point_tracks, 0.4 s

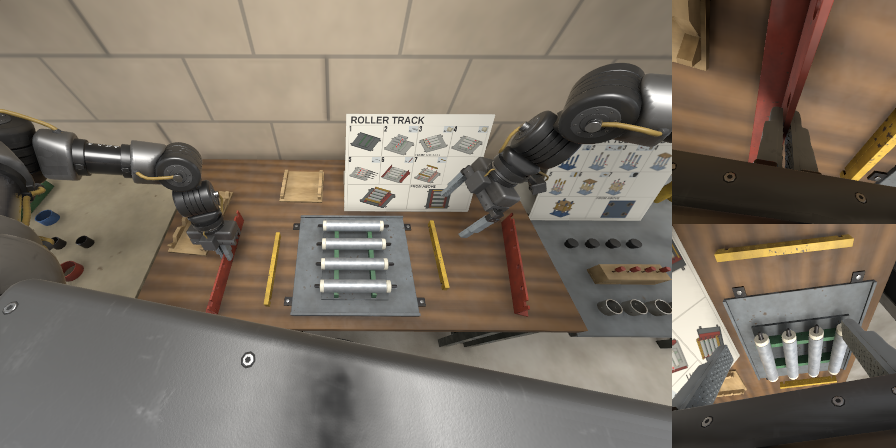R 285 -29 565, -34 54 77, 11 84 -54, 110. L -312 90 678, 0 70 71, 100 2 -1, 5. Base. Head 10 57. Camera 662, 0 -54 -84
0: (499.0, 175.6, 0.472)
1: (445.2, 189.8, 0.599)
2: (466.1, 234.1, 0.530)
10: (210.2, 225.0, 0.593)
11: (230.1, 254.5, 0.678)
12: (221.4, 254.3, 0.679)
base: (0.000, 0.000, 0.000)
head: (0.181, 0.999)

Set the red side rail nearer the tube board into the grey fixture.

0: (499.4, 175.7, 0.472)
1: (445.4, 189.9, 0.599)
2: (466.3, 234.3, 0.529)
10: (227.4, 215.9, 0.561)
11: (245.3, 247.9, 0.646)
12: (237.9, 247.8, 0.647)
